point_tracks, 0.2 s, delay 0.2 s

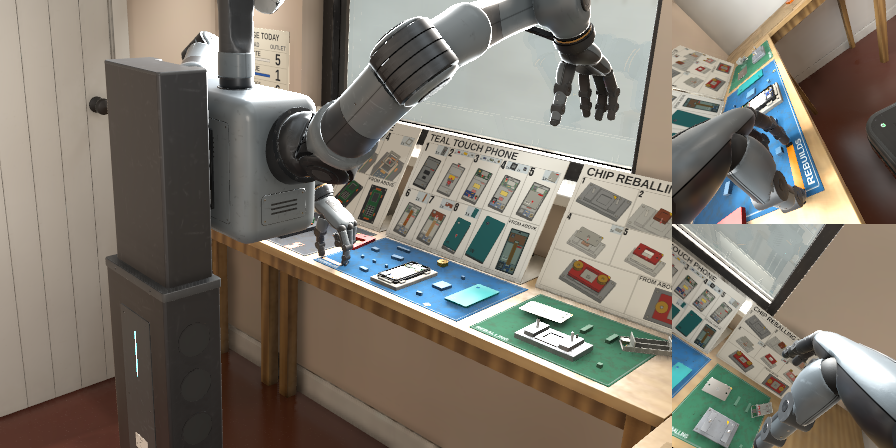R 415 -189 1324, -2 95 32, 75 -20 63, 96, tips 17 -13 122, 29 106 123, 6 107 125, -18 107 121. L -3 73 1826, -2 95 32, -78 -22 59, 40, tips 17 -8 124, 27 -85 125, 6 -44 75, -13 -40 66. Base. Camera 667, 3 -95 -32
0: (583.0, 43.1, 1.285)
1: (555.2, 117.5, 1.287)
2: (591.9, 110.3, 1.361)
3: (0.017, -0.013, 0.122)
4: (0.029, 0.106, 0.123)
5: (0.006, 0.107, 0.125)
6: (-0.018, 0.107, 0.121)
10: (334.8, 205.7, 1.787)
11: (323.9, 250.5, 1.844)
12: (343.5, 256.7, 1.808)
13: (0.017, -0.008, 0.124)
14: (0.027, -0.085, 0.125)
15: (0.006, -0.044, 0.075)
16: (-0.013, -0.040, 0.066)
base: (0.000, 0.000, 0.000)

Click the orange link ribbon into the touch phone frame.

0: (583.1, 43.2, 1.285)
1: (555.3, 117.6, 1.287)
2: (592.0, 110.4, 1.361)
10: (334.8, 206.4, 1.788)
11: (324.8, 251.4, 1.843)
12: (342.7, 257.0, 1.810)
13: (0.017, -0.013, 0.123)
14: (0.027, -0.084, 0.125)
